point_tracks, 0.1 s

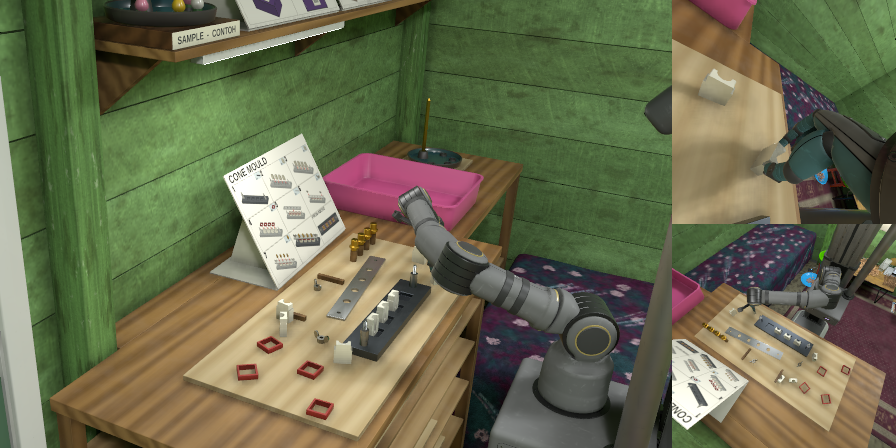R 257 104 1827, -5 92 39, 87 -15 46, 17, tips 13 18 105, 12 57 106, 5 36 62. Base. Camera 854, 5 -92 -39
0: (444.7, 220.6, 1.780)
1: (433.2, 266.8, 1.819)
2: (445.3, 264.2, 1.836)
3: (0.013, 0.018, 0.105)
4: (0.012, 0.057, 0.106)
5: (0.005, 0.036, 0.062)
base: (0.000, 0.000, 0.000)

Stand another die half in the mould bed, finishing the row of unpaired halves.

0: (444.8, 220.6, 1.780)
1: (435.9, 266.2, 1.822)
2: (442.7, 264.8, 1.832)
3: (0.014, 0.030, 0.103)
4: (0.014, 0.046, 0.103)
5: (0.005, 0.036, 0.059)
